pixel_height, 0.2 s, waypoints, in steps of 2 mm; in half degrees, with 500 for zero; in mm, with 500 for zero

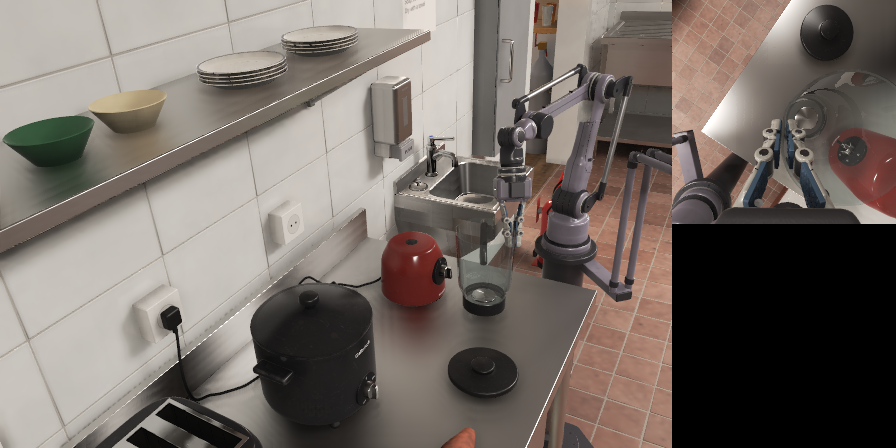R 353 722 1228, -2 94 -34, -100 -3 -1, 6. Camera 1820, -4 47 88, 100 9 0

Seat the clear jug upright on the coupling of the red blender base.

R519227566499508502495
